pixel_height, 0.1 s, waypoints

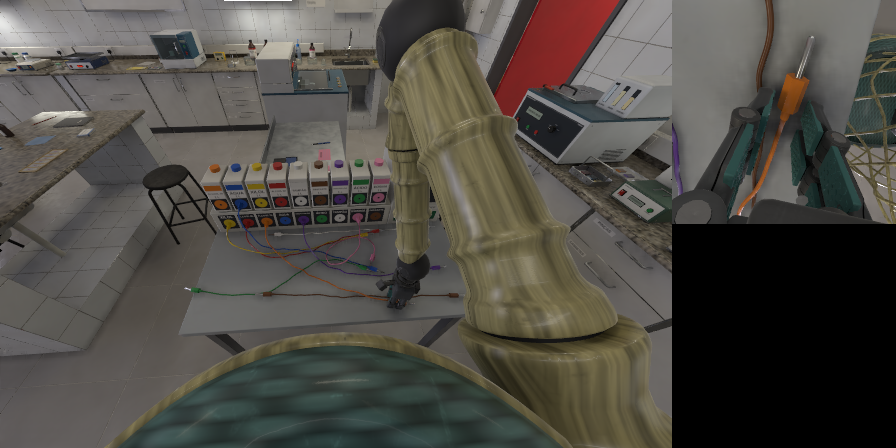R 205 755 332, -2 100 1, -16 1 -99, 27. Camera 777, 0 74 67, 100 0 0

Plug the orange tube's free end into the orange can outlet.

R394299022499500500473
